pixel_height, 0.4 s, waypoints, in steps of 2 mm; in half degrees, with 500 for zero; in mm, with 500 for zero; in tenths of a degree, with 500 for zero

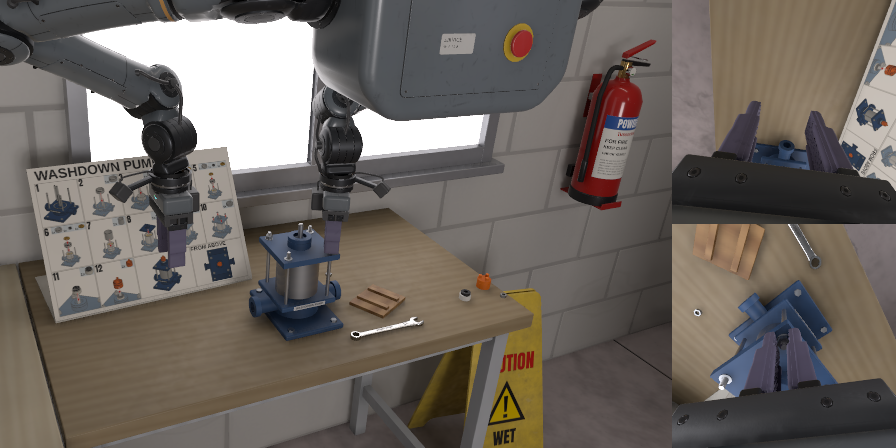R 44 618 1224, 0 100 0, 3 0 -100, 13. L -238 582 1077, 0 100 0, -48 0 88, 50. Base. Camera 1570, 4 42 91, 100 -9 0

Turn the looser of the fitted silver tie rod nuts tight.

R330243476500501500515 L170251494
